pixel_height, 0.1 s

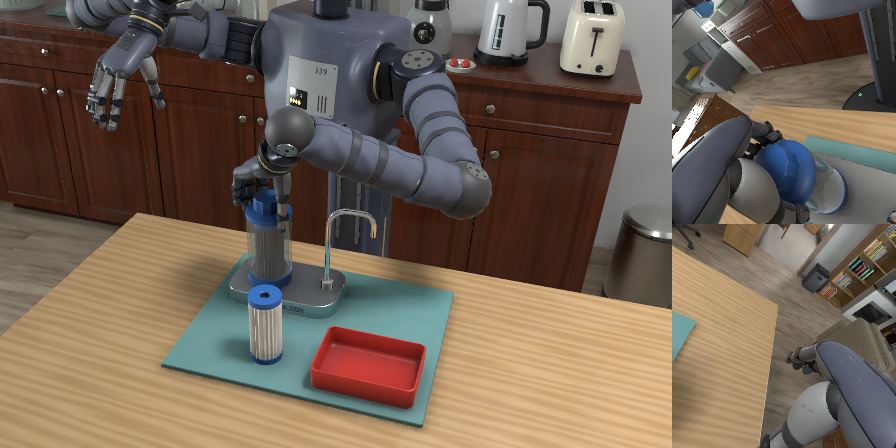R -334 449 1113, 0 100 0, -54 0 -84, 96, tips 15 -12 123, 21 106 124, 4 106 125, -13 107 122, -28 104 102. L -97 588 1018, 0 100 1, 51 1 -86, 71, tips 15 -5 125, 21 -91 125, 4 -91 125, -12 -86 122, -27 -89 109. Camera 760, 1 51 86, 100 -3 0

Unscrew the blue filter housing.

R134111310500500500500 L269213168499492500484t502460493i499526498m500513499r500501500l500501500
